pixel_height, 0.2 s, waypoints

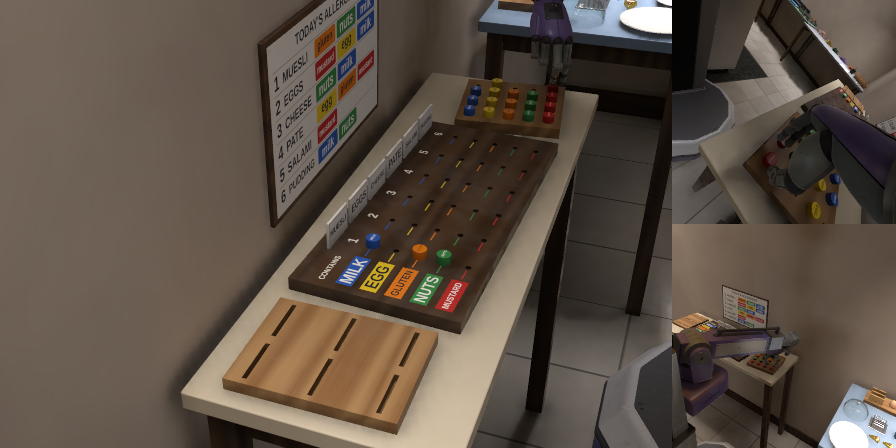R 406 682 1603, 0 100 0, 0 0 -100, 38, tips 14 21 122, 24 74 123, 6 74 123, -9 31 78, -19 32 70. Base. Camera 742, -1 54 84, 100 2 0

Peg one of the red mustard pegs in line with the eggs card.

R554073056501500499499t500501500i500500500m500500500r500500499l500500501 B500499500
